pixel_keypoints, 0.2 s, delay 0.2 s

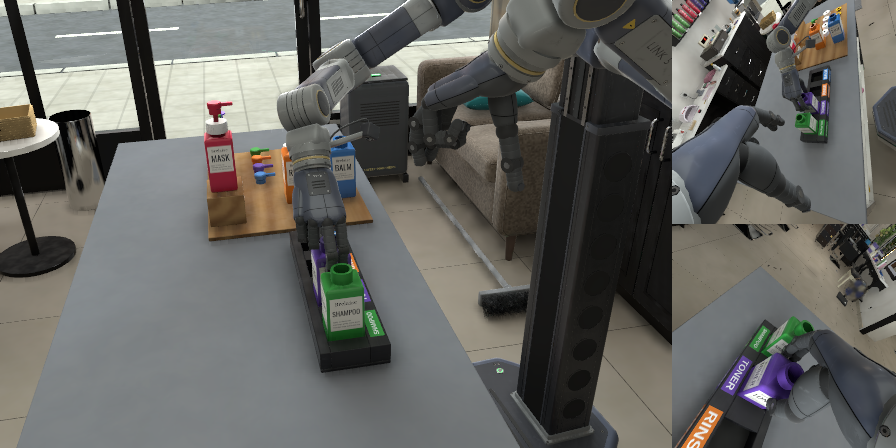R -8 50 1018, 3 89 46, 20 45 -87, 51, tips 14 14 124, 24 79 125, 6 79 125, -10 43 56, -22 42 51. L 144 -64 705, 3 88 47, 70 31 -65, 96, tips 15 12 123, 23 -106 124, 6 -106 125, -10 -40 66, -21 -39 60. Base. Camera 627, -3 -88 -46

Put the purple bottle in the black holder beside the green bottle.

R492437496489524498499559494t500499500i500501500m500501500r500500500l500500500 L637248500t500500500i499500500m500500500r500500500l501500500 B500500500
